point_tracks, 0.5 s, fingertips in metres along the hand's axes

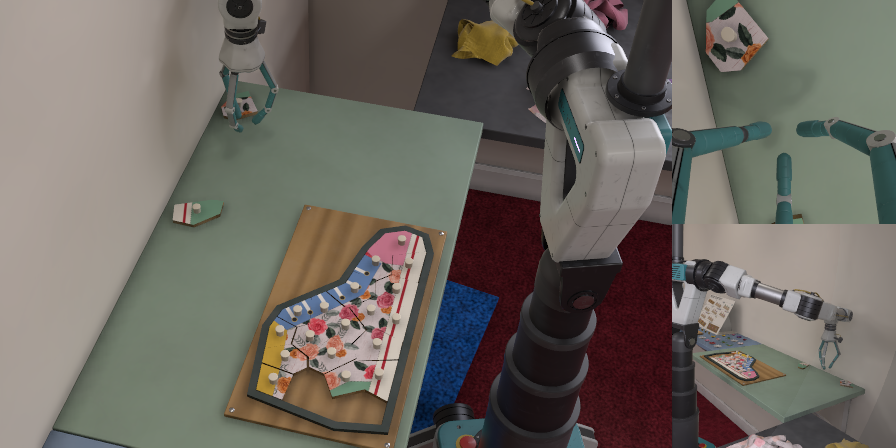R -180 -205 2024, -4 68 73, 63 59 -51, 29, tips 0 -21 199, 18 10 200, -18 11 200. Base. Camera 1420, 1 -68 -73
0: (241.6, 70.4, 1.937)
1: (236.1, 112.0, 2.037)
2: (250.7, 125.4, 2.012)
3 thumb: (0.000, -0.021, 0.199)
4 index: (0.018, 0.010, 0.200)
5 middle: (-0.018, 0.011, 0.200)
base: (0.000, 0.000, 0.000)

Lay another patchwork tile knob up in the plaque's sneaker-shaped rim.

0: (235.6, 38.3, 2.013)
1: (233.9, 78.2, 2.117)
2: (240.7, 93.3, 2.087)
4 index: (0.018, 0.011, 0.199)
